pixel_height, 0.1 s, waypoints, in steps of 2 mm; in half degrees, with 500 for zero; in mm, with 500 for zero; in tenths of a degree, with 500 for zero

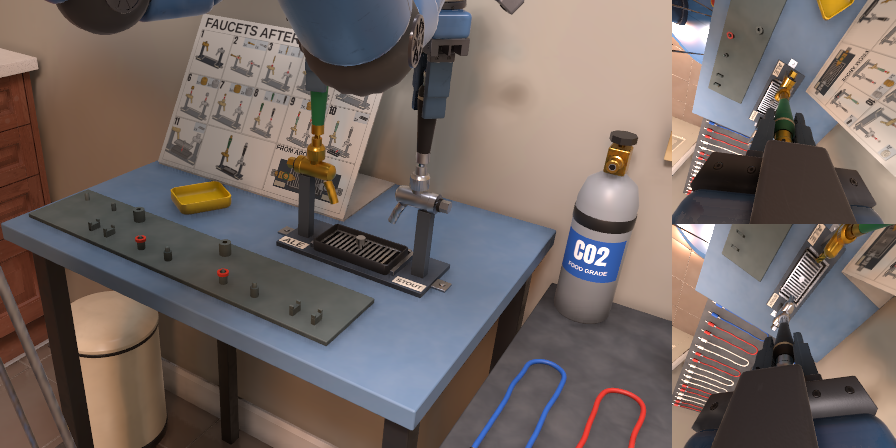R 131 261 848, 0 100 0, -24 0 97, 27. L -12 260 940, 0 100 0, 22 1 98, 27. Base. Camera 1360, 2 46 89, 100 -4 0

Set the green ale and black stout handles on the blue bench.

R428102551500420500473 L318078551501420499473 B500500500
